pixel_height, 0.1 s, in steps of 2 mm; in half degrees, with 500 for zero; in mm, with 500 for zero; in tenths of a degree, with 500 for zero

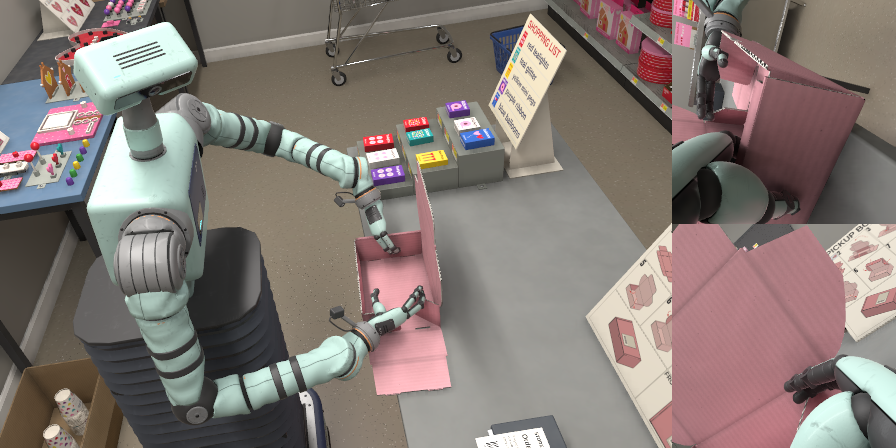R 13 956 924, 19 6 98, 98 -11 -18, 81, tips 13 -5 103, 18 90 104, 3 90 106. L 16 999 1128, 47 88 7, -8 -4 100, 4, tips 12 -45 103, 17 -61 104, 3 -62 104. Base. Camera 1832, -8 63 77, 99 12 0

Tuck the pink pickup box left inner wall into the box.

R396292436501500501500t498499500m496498500 L392244415499501501496t503484491i500510498m500505499 B500500500
